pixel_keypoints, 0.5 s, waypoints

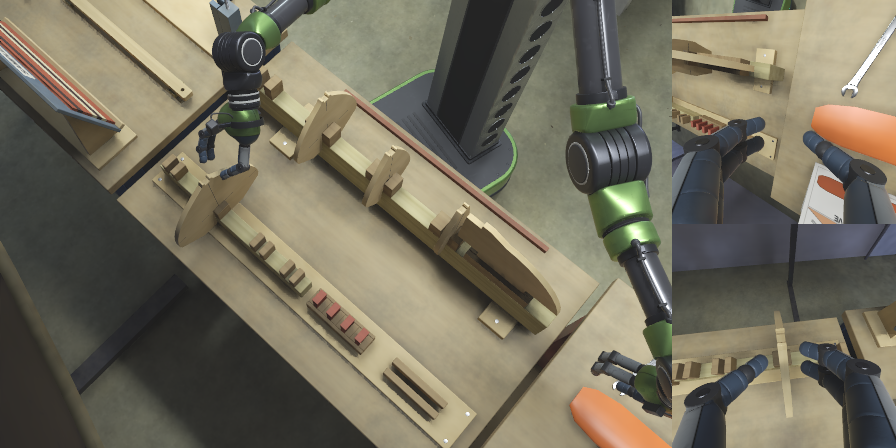R -239 -120 1307, -49 65 58, -69 -70 18, 34, tips 0 -26 145, 12 25 146, -12 25 146. L 485 268 1140, -29 4 96, 72 66 20, 41, tips 0 29 146, 12 -29 147, -12 -29 147. Base. Camera 1424, -1 -34 -94

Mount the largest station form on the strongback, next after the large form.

R396383539381455538368436536t500508500i500491500m500493500 L723731539702733534684695544t500500500i500501500m500501500 B500500500
